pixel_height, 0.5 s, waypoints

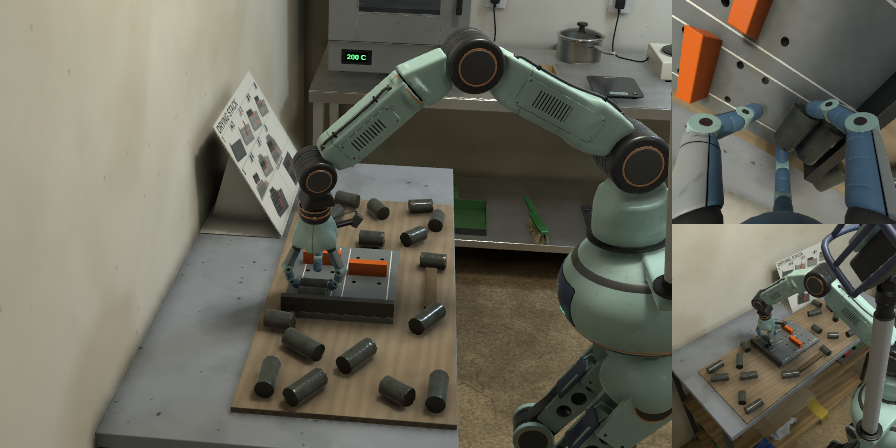R -24 933 1639, 1 99 15, -9 15 -98, 58, tips 0 -36 146, 34 17 146, -34 17 146. Base. Camera 993, 1 44 90, 100 -2 0

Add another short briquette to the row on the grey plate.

R315277058500500500522t500488501i508507501m493507501 B500500500
